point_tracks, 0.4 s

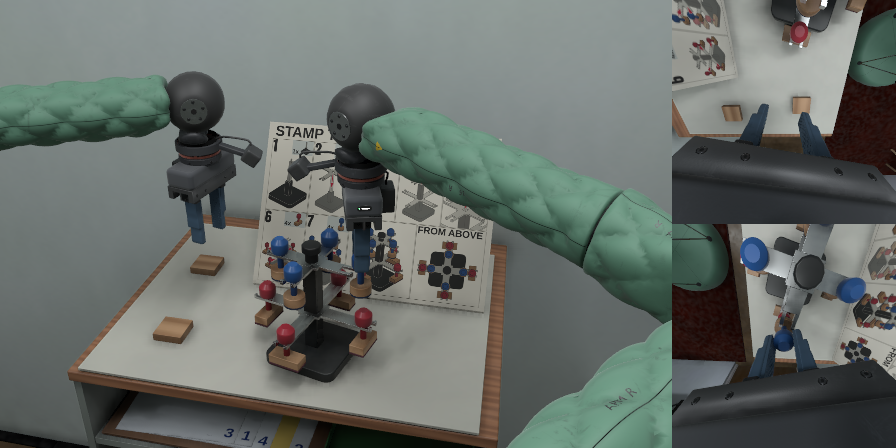R 35 47 1003, 1 88 47, -5 -47 88, 25. L -202 6 1120, 1 88 48, -46 43 -78, 43. Camera 726, -1 -88 -48
0: (360.0, 179.6, 0.946)
1: (361.0, 264.6, 0.983)
2: (358.5, 248.3, 1.023)
10: (199.6, 157.5, 1.063)
11: (195.6, 235.9, 1.096)
12: (219.3, 218.6, 1.145)

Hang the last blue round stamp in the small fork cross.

0: (344.1, 178.7, 0.957)
1: (345.2, 258.2, 1.005)
2: (344.4, 251.0, 1.023)
10: (199.5, 157.5, 1.063)
11: (195.5, 236.0, 1.096)
12: (219.2, 218.6, 1.145)
